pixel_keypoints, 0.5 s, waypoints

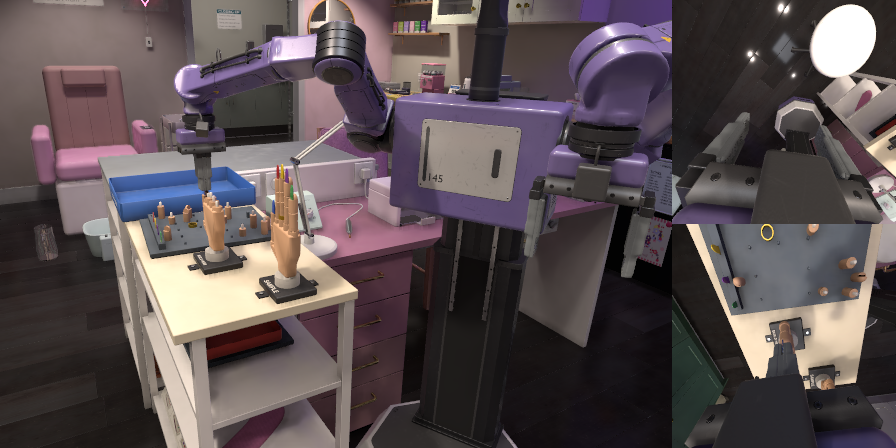R -294 -89 1099, 0 95 31, 87 -15 46, 1. L 288 36 585, -2 94 35, -86 -19 47, 94. Base. Camera 475, 2 -94 -35

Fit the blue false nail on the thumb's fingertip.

R364360500358442494379439506 L760395500 B500500499
